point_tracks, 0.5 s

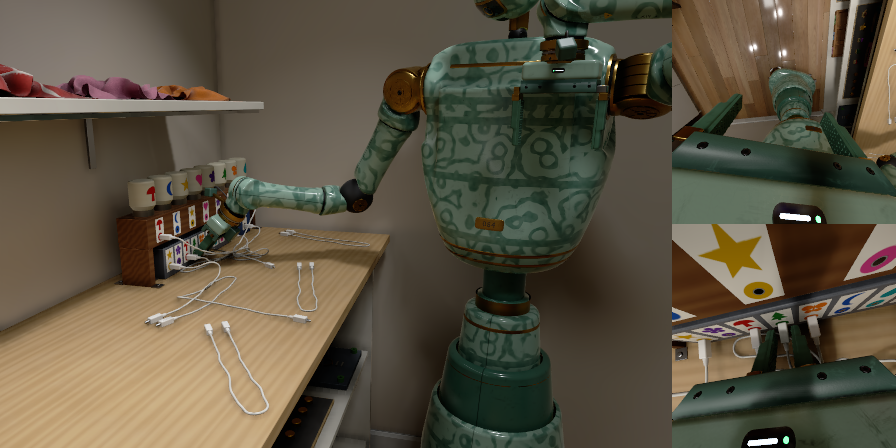R -354 70 1368, -62 71 32, 24 -22 95, 21. L 355 -137 837, 0 97 22, -83 -13 54, 110. Base. Camera 412, 0 -97 -22
0: (226.7, 216.9, 1.329)
1: (197.7, 251.3, 1.349)
2: (205.2, 247.2, 1.387)
10: (561.3, 61.4, 0.810)
11: (513.0, 137.2, 0.872)
12: (598.2, 140.3, 0.802)
base: (0.000, 0.000, 0.000)

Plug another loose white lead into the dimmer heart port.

0: (240.6, 198.5, 1.341)
1: (212.0, 233.1, 1.361)
2: (219.2, 229.6, 1.399)
10: (561.4, 61.4, 0.810)
11: (513.1, 137.2, 0.872)
12: (598.3, 140.3, 0.802)
